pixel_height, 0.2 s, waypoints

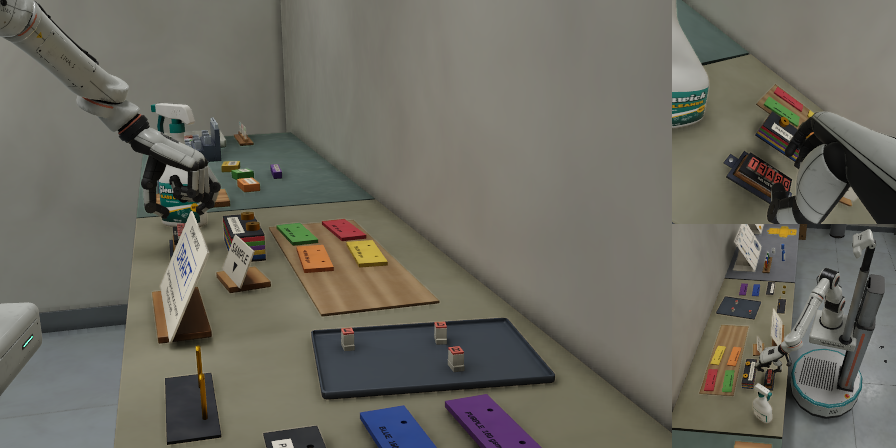R -329 382 1578, 0 100 0, 98 0 21, 32, tips 22 29 160, 22 104 161, 9 62 105, -14 56 91, -31 57 82. Base. Camera 464, -1 25 97, 100 3 0

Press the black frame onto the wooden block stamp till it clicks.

R189202114500500501499t501500500i500501500m500500500r500501502l501499502 B500500500
